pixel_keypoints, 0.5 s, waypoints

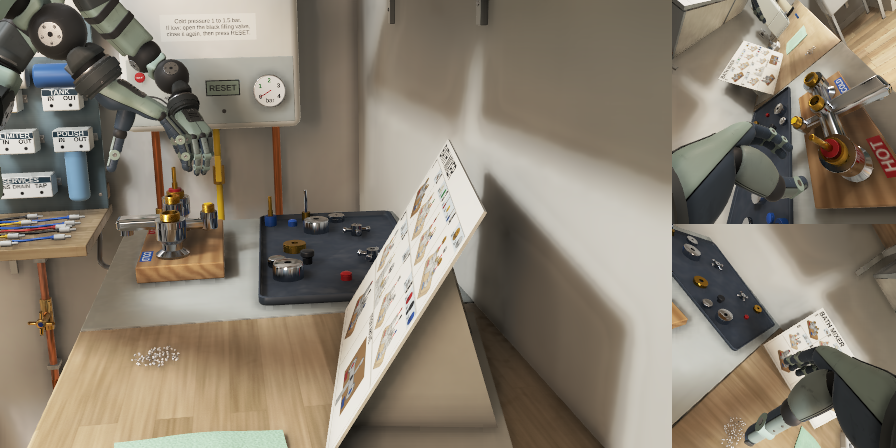R -254 -83 1034, 2 97 26, 99 -6 14, 81, tips 13 -10 103, 18 89 104, 3 90 105, -11 90 102. L -283 -113 1521, 3 97 25, -60 -18 78, 35, tips 12 -16 105, 20 -63 106, 5 -63 106, -8 -34 55. Base. Camera 433, -2 -97 -26

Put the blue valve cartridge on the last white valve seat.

R307274502277411502352405502 L436357571434435574443443568t500501500i500500500m500499500r500500500 B500500500
